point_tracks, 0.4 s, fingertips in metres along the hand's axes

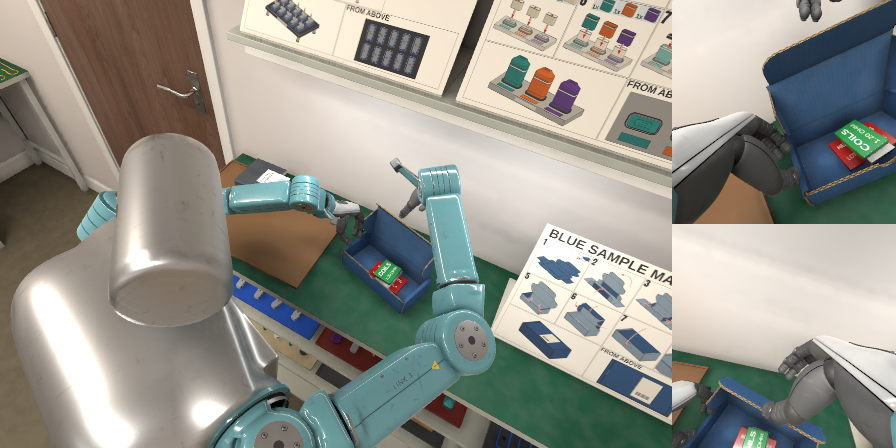R 179 -36 958, -38 46 81, 72 -40 56, 48, tips 15 16 124, 21 78 125, 4 79 126. L 44 36 1092, 19 80 57, -64 53 -55, 24, tips 16 -30 122, 22 -71 125, 4 -69 124. Base. Camera 1741, 3 -66 -75
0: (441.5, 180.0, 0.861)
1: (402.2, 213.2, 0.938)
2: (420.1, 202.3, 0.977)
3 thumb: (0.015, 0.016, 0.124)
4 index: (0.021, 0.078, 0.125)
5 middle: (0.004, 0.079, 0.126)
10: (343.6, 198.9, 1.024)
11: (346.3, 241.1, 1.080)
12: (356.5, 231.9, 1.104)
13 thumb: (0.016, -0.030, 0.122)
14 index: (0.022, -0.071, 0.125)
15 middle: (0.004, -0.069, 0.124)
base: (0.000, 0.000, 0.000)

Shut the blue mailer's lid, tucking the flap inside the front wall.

0: (444.0, 184.7, 0.886)
1: (402.9, 217.2, 0.954)
2: (419.6, 208.5, 0.997)
3 thumb: (0.015, 0.015, 0.124)
4 index: (0.021, 0.079, 0.125)
10: (343.5, 202.9, 1.031)
11: (343.6, 246.2, 1.082)
12: (356.6, 235.0, 1.114)
13 thumb: (0.015, -0.021, 0.124)
14 index: (0.021, -0.073, 0.126)
15 middle: (0.004, -0.072, 0.125)
